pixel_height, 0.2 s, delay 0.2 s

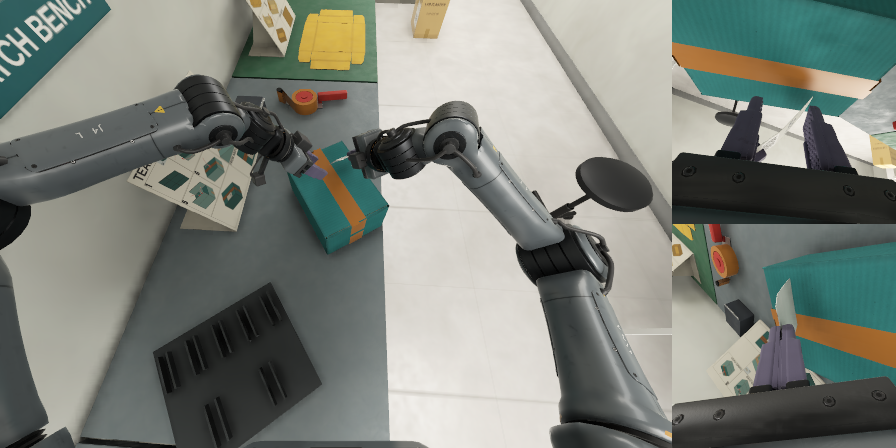R 46 447 414, -34 69 64, 33 72 -61, 0. L -51 465 389, 51 82 27, -47 0 88, 43. Base. Head 0 64. Camera 688, 0 90 44, 100 0 0

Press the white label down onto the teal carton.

R353154241500500500501 L315166223500500500494 B500500500
